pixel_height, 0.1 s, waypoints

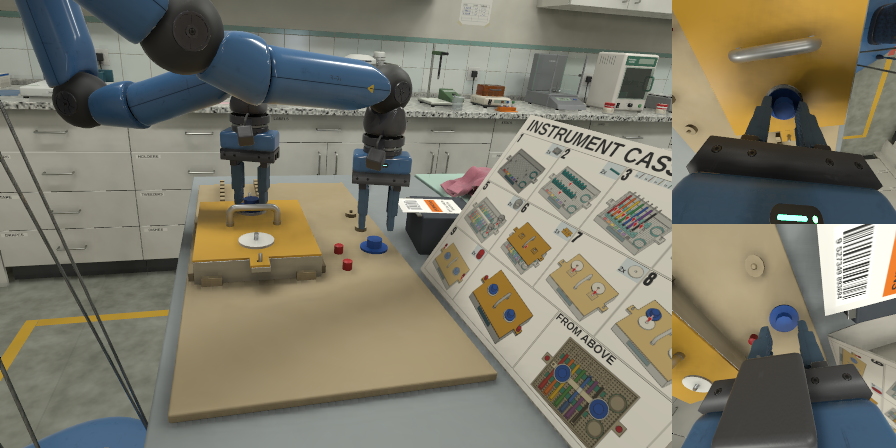R 87 291 736, 1 100 0, 100 -1 -4, 38. L -142 277 790, 0 100 0, -100 0 9, 35. Base. Camera 355, 2 38 93, 100 -6 0

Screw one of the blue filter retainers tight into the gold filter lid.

R375221064 L251196079500500500465 B501500500
